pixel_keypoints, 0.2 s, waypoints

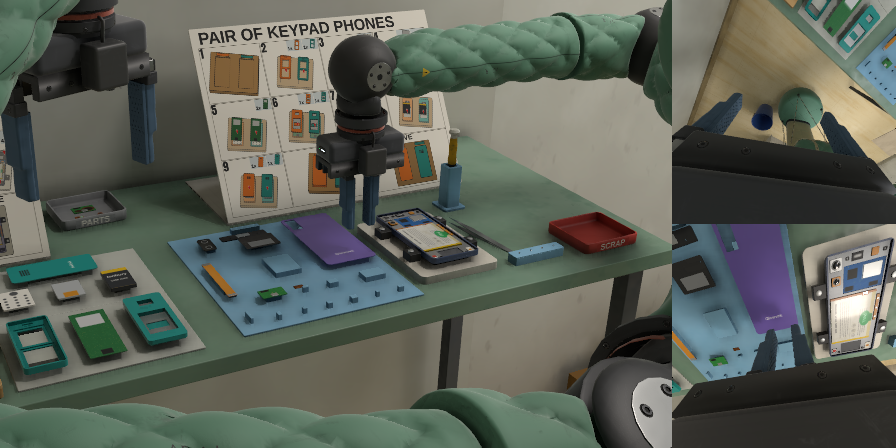R 31 -9 1343, -1 91 41, 89 -17 42, 21. L -213 -50 838, -2 91 41, 64 -30 71, 110. Camera 604, 3 -91 -41

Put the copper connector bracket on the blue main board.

R476396451460528453488521453 L242205500312385500188443500
